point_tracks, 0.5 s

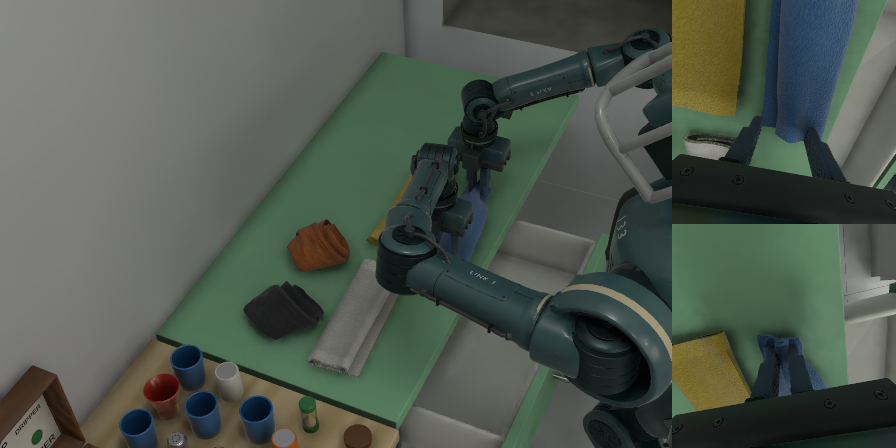R 277 -73 2043, 8 72 69, 88 27 -39, 13. L 187 48 1903, 8 73 68, 88 26 -39, 52. Base. Camera 2174, -8 -72 -68
0: (478.0, 137.9, 1.960)
1: (469.5, 183.6, 2.049)
2: (485.2, 187.9, 2.036)
10: (437.2, 200.4, 1.821)
11: (456.6, 255.0, 1.889)
12: (419.9, 244.2, 1.917)
base: (0.000, 0.000, 0.000)

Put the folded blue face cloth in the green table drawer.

0: (478.0, 138.2, 1.960)
1: (471.0, 184.3, 2.048)
2: (483.7, 187.7, 2.038)
10: (441.5, 200.1, 1.819)
11: (460.9, 254.8, 1.886)
12: (424.0, 244.1, 1.914)
